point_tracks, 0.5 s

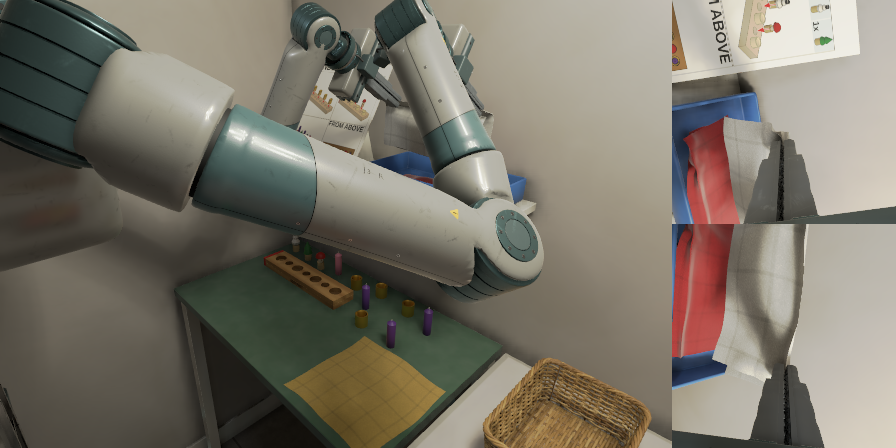R 259 -216 778, 62 25 74, 38 -92 -1, 2. L 125 -271 909, 62 24 75, 39 -92 -2, 2. Base. Camera 705, 0 -91 -41
0: (446.0, 74.7, 0.689)
1: (471.0, 113.1, 0.778)
2: (475.6, 102.1, 0.778)
10: (360.6, 70.3, 0.819)
11: (394.1, 94.0, 0.909)
12: (390.2, 103.4, 0.909)
base: (0.000, 0.000, 0.000)

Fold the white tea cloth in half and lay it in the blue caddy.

0: (468.5, 74.0, 0.727)
1: (486.7, 116.7, 0.815)
2: (492.1, 105.5, 0.817)
10: (383.5, 68.6, 0.859)
11: (411.9, 96.5, 0.948)
12: (407.0, 106.2, 0.947)
